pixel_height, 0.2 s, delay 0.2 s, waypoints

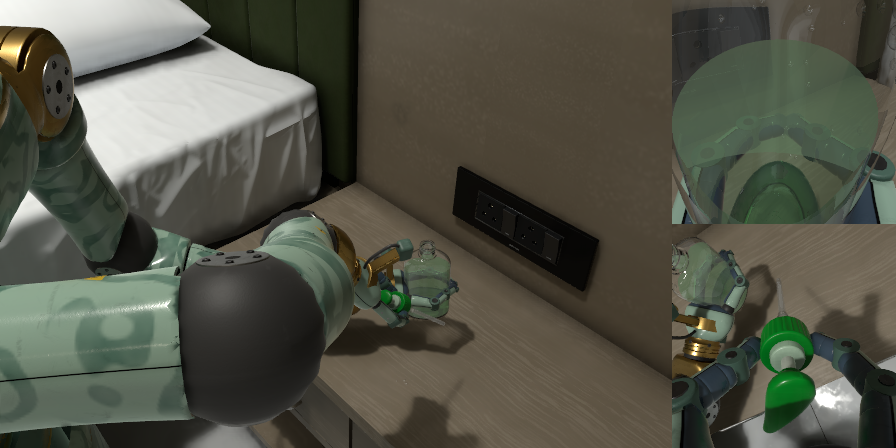R 61 503 531, 55 74 39, 31 25 -92, 19, tips 0 -14 95, 0 16 97. L 146 595 657, 100 -4 2, 3 10 -99, 0, tips 0 5 94, 0 -2 93. Camera 685, 0 60 80, 100 1 0

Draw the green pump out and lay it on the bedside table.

R422354092489481472486t500511496i500479490 L464275078491497506500t500476481i500527478
